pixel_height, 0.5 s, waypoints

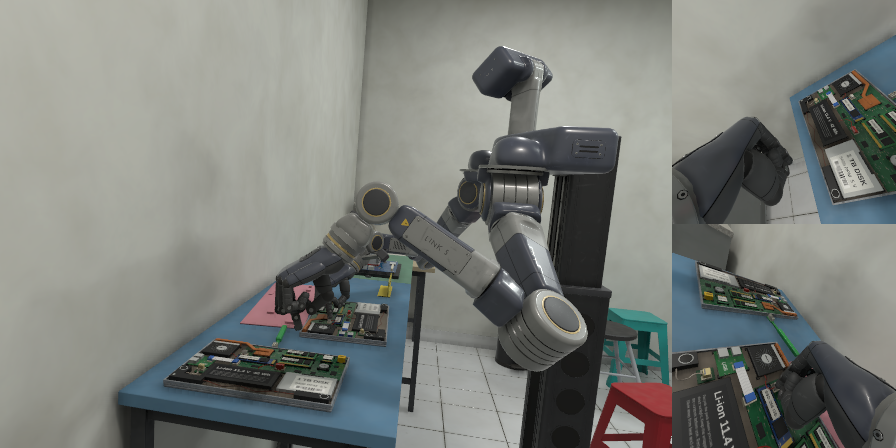R 8 368 1161, -6 98 -19, -82 -16 -55, 0, tips 21 44 80, 17 47 124, 6 43 74, -10 40 66, -22 38 59. L -45 251 729, 0 100 1, 100 0 2, 0, tips 21 -44 80, 17 -48 124, 6 -43 74, -10 -41 66, -22 -39 60. Base. Camera 404, 1 11 99, 100 -7 0

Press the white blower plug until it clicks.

R330317024501500499500t500500500i500501500m500500500r500500500l500500500 L297323153t501499500i500500499m500500500r500500500l500500500 B500500500
